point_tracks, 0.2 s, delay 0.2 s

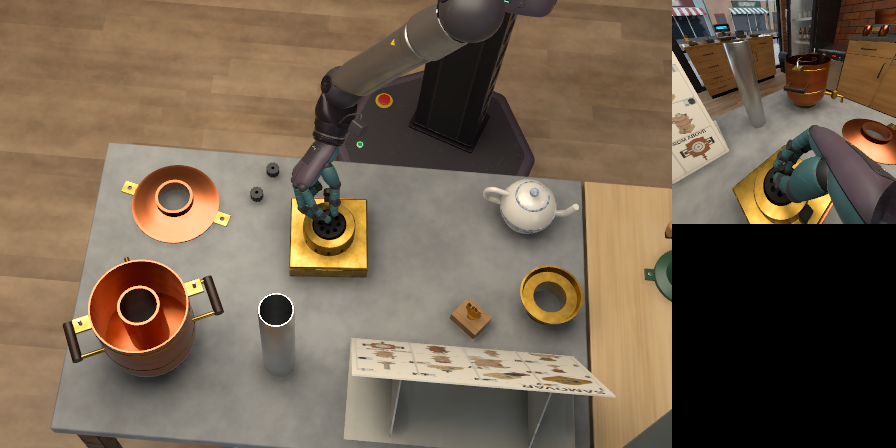R -15 -20 1853, 32 81 49, -87 46 -20, 4, tips 15 36 124, 23 54 125, 6 57 125, -10 43 56, -22 42 51. Base. Camera 2571, 3 -43 -90
0: (305.7, 157.6, 1.795)
1: (332.6, 209.1, 1.856)
2: (321.3, 215.0, 1.851)
3: (0.015, 0.036, 0.124)
4: (0.023, 0.054, 0.125)
5: (0.006, 0.057, 0.125)
6: (-0.010, 0.043, 0.056)
7: (-0.022, 0.042, 0.051)
base: (0.000, 0.000, 0.000)

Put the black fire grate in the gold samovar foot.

0: (305.7, 161.1, 1.807)
1: (331.4, 212.7, 1.867)
2: (322.2, 217.5, 1.863)
3: (0.015, 0.049, 0.120)
4: (0.022, 0.048, 0.123)
5: (0.005, 0.050, 0.122)
6: (-0.010, 0.044, 0.055)
7: (-0.021, 0.042, 0.051)
